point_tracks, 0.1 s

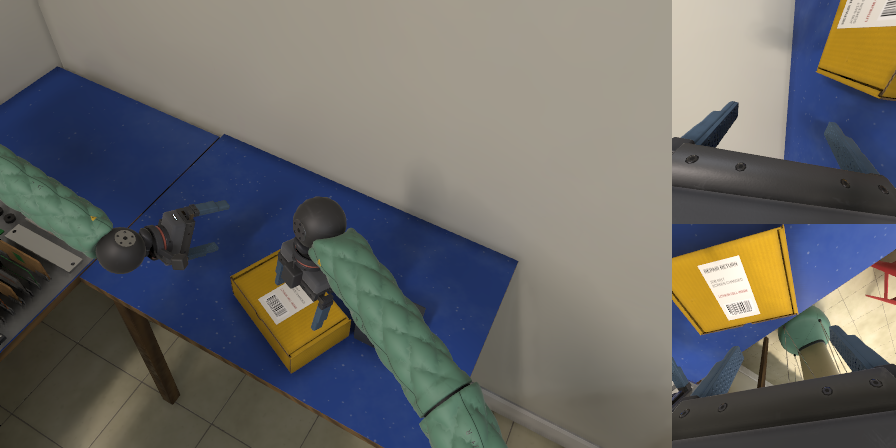R -71 145 1071, -21 70 68, 60 64 -47, 110. L -253 7 1203, 73 -21 65, -32 74 59, 110. Base. Camera 1154, 5 -62 -78
0: (309.1, 257.6, 0.990)
1: (278.6, 276.0, 1.102)
2: (317.9, 324.4, 1.041)
10: (163.4, 238.9, 1.125)
11: (210.1, 248.0, 1.242)
12: (221.9, 202.9, 1.165)
base: (0.000, 0.000, 0.000)

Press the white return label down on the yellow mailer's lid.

0: (308.9, 258.0, 0.988)
1: (278.4, 276.2, 1.101)
2: (317.8, 324.8, 1.039)
10: (163.1, 239.3, 1.124)
11: (209.9, 248.3, 1.241)
12: (221.6, 203.1, 1.163)
